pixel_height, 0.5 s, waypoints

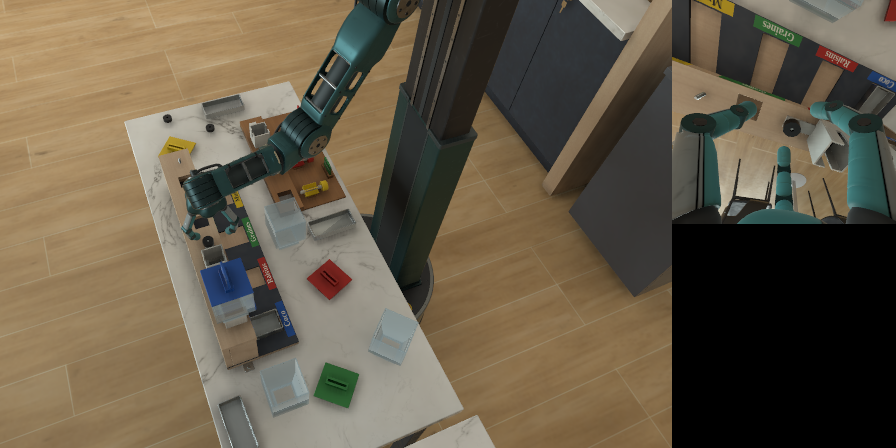R -232 1160 753, 0 100 0, 25 0 -97, 72, tips 0 -45 153, 38 22 152, -38 22 152. Base. Camera 1347, 5 83 55, 100 -6 0

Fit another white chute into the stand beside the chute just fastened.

R248173156500488499504t500498500i502502500m498501500 B500500500
